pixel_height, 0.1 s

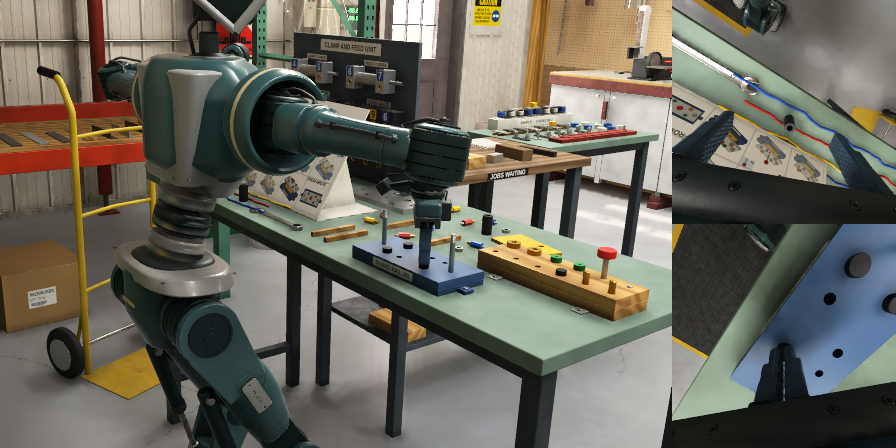R 183 456 1362, 1 100 0, 7 0 100, 4. L -243 332 1881, 0 100 0, -81 0 58, 110. Base. Camera 506, 1 28 96, 100 -3 0

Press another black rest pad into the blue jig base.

R423256050500500501503 L236139174500500500500 B500500500
